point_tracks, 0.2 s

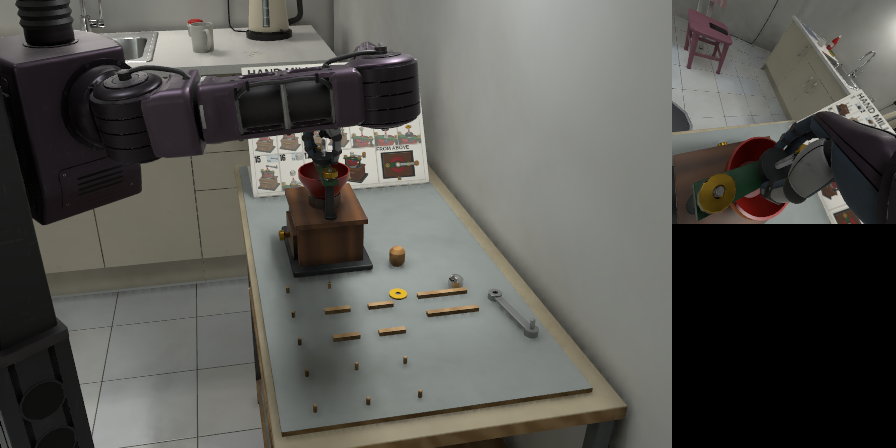R -24 -129 1207, -1 89 46, -75 -31 59, 38, tips 13 11 105, 20 61 106, 5 61 106, -9 34 55, -18 33 50. Base. Camera 656, 0 -89 -46
0: (321.7, 88.7, 1.152)
1: (333.6, 156.9, 1.190)
2: (310.4, 149.1, 1.224)
3: (0.013, 0.011, 0.105)
4: (0.020, 0.061, 0.106)
5: (0.005, 0.061, 0.106)
6: (-0.009, 0.034, 0.055)
7: (-0.018, 0.033, 0.050)
base: (0.000, 0.000, 0.000)

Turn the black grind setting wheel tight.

0: (321.5, 88.7, 1.152)
1: (327.0, 156.8, 1.190)
2: (318.3, 149.3, 1.224)
3: (0.014, 0.020, 0.103)
4: (0.020, 0.057, 0.104)
5: (0.005, 0.058, 0.104)
6: (-0.009, 0.034, 0.054)
7: (-0.017, 0.033, 0.050)
